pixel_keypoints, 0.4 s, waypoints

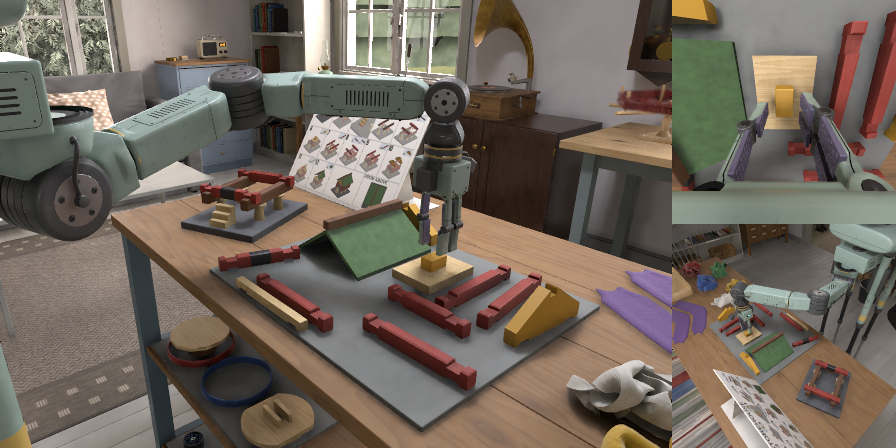R 179 26 939, -1 93 37, 64 29 -72, 40. Base. Camera 1253, 0 -93 -37

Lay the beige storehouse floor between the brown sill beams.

R601453513584539512609555513 B500500500
